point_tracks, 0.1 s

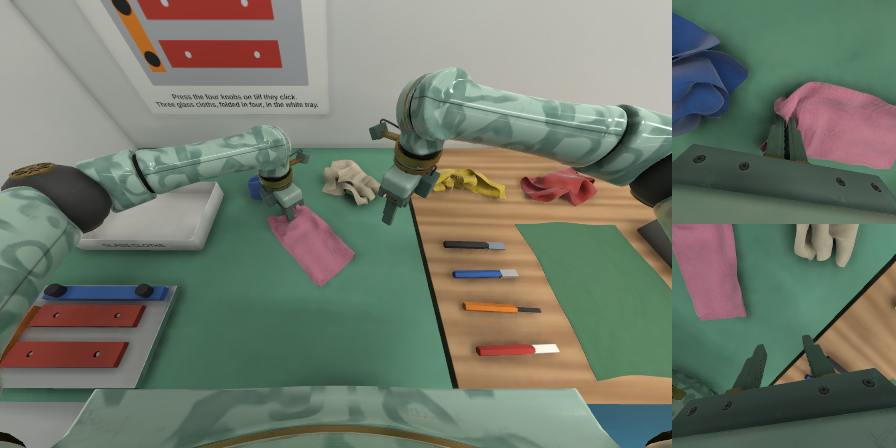R 122 -30 458, -1 58 82, 64 -62 45, 50. L -125 -23 593, 2 58 81, 65 61 -45, 3. Base. Head 0 55. Camera 1290, 0 -57 -82
0: (412.2, 161.6, 0.360)
1: (385.6, 219.2, 0.442)
2: (403.5, 198.6, 0.474)
10: (277.6, 180.8, 0.495)
11: (290.3, 216.8, 0.587)
12: (285.5, 211.6, 0.598)
base: (0.000, 0.000, 0.000)
head: (-0.001, 0.960)

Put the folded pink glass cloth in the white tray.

0: (412.3, 161.6, 0.360)
1: (385.7, 219.2, 0.442)
2: (403.5, 198.6, 0.474)
10: (278.0, 177.6, 0.479)
11: (290.7, 214.9, 0.572)
12: (286.4, 210.3, 0.581)
head: (-0.004, 0.961)
